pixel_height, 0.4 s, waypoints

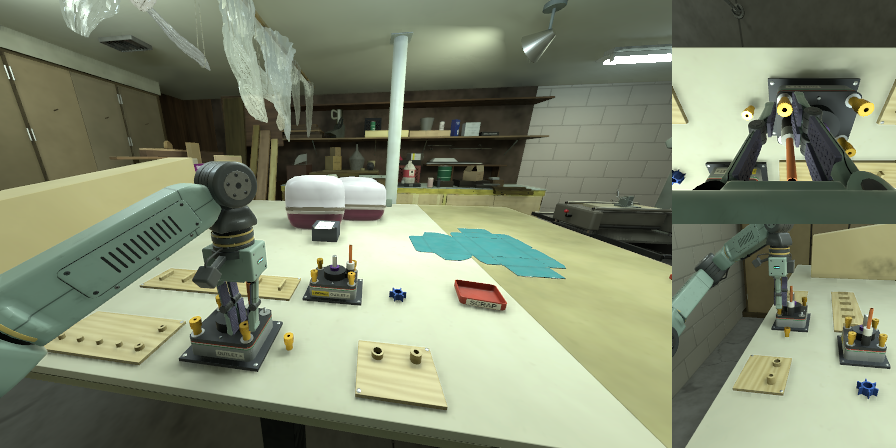R -167 283 346, 0 100 0, -99 0 15, 20. Base. Camera 374, 0 28 96, 100 0 0

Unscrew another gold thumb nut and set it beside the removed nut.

R244318092500434500493 B500500500
